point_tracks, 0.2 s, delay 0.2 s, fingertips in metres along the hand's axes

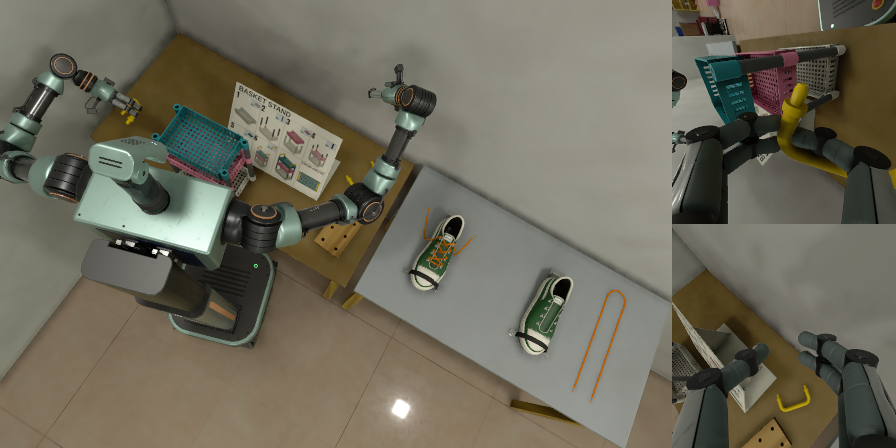R 140 -415 1353, -33 -39 86, 94 -22 26, 30, tips 0 -24 145, 12 23 147, -12 23 147. L -636 -356 1416, 69 44 57, -56 -18 81, 6, tips 0 14 128, 12 -9 131, -12 -9 130. Base. Camera 1607, 9 -28 -96
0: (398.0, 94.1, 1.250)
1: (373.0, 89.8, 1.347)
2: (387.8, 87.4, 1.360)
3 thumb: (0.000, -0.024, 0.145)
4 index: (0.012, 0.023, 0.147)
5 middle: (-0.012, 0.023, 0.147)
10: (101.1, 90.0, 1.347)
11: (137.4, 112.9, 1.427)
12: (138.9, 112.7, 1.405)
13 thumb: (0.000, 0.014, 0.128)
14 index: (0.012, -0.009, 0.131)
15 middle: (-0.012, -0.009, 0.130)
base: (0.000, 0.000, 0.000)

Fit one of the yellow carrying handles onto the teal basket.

0: (398.1, 94.2, 1.250)
1: (373.0, 89.8, 1.347)
2: (387.8, 87.4, 1.360)
3 thumb: (0.000, -0.024, 0.146)
10: (101.0, 87.5, 1.316)
11: (139.7, 110.6, 1.376)
12: (139.0, 111.2, 1.358)
13 thumb: (0.000, -0.001, 0.118)
14 index: (0.012, 0.005, 0.123)
15 middle: (-0.012, 0.005, 0.121)
